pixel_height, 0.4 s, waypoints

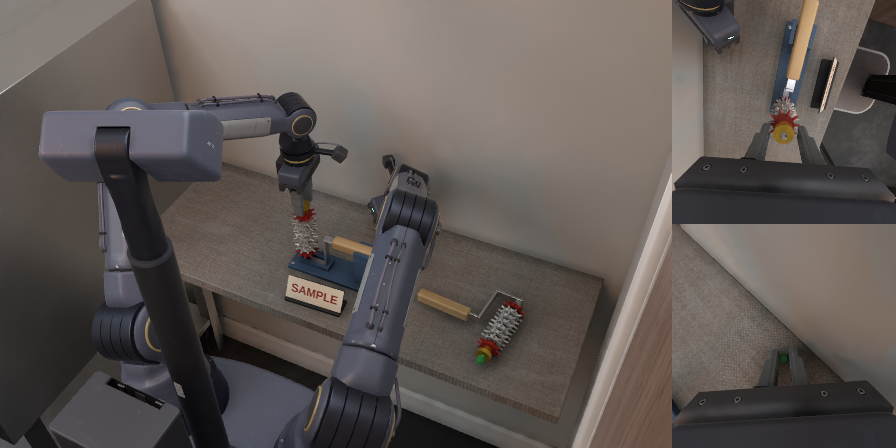R 66 1175 1237, -19 87 46, 93 0 38, 14. L -114 1009 1115, 0 100 0, -33 0 -94, 38. Base. Camera 1192, -3 69 72, 100 4 0

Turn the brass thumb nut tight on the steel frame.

R385217017500500500486 L302202183500499500462 B500500500
